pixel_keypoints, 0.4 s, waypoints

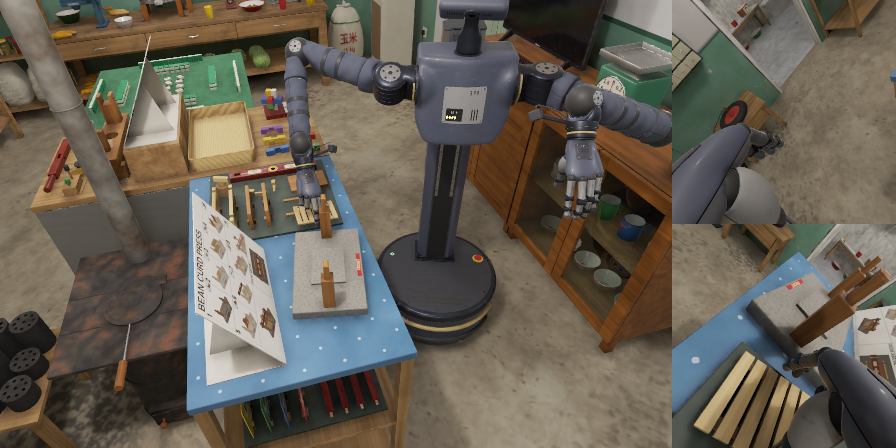R -71 -50 1465, 0 76 65, 26 63 -73, 96, tips 15 -12 123, 24 105 124, 6 106 125, -10 40 66, -21 39 60. L 537 -61 1036, 5 75 66, 13 -66 74, 96, tips 15 12 123, 21 -106 124, 4 -106 125, -13 -107 122, -28 -104 102. Base. Camera 957, -5 -75 -65

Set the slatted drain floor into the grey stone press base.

R477438507474466506482497507t500500500i500500500m500500500r500500500l500499500 L741395500 B500500500
